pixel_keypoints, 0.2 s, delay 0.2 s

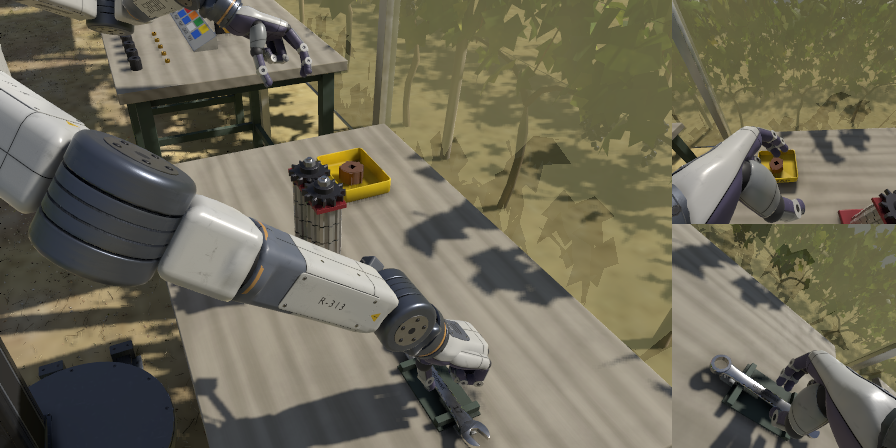R 154 218 765, -1 79 61, 92 -23 32, 30, tips 15 24 124, 24 69 125, 6 69 125, -10 40 66, -22 39 60. L -92 -279 997, 35 93 15, -78 37 -50, 69, tips 15 -5 124, 24 -89 126, 6 -89 125, -10 -40 66, -21 -39 59. Base. Camera 677, 1 -79 -61

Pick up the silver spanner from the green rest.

R618649510589743508621725510t500499500i500500500m500500500r500500500l500500500 L426180500431282501468268499t500500500i500500500m500499500r500500500l500500499 B500500500
